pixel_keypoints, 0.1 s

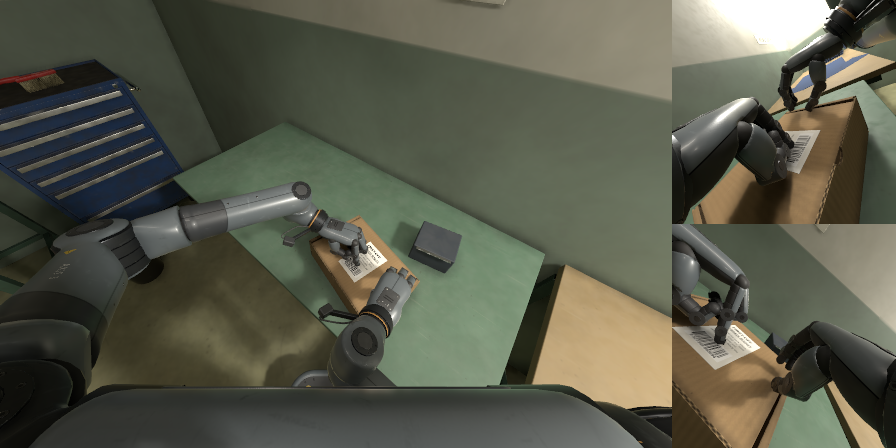R 133 152 555, 29 21 93, 54 -84 2, 21, tips 17 28 123, 25 66 125, 6 65 124, -14 66 121. L 55 99 617, 40 75 52, -87 12 49, 0, tips 24 -44 81, 24 -50 125, 6 -44 75, -13 -40 67. Base. Head 0 52. Camera 640, 0 -62 -79

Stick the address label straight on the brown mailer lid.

R548594508547602506558577506t499493501i500500500m500500500r500500500 L499507499513555499519555499t500500500i500500500m500500500r500500500 B500500500
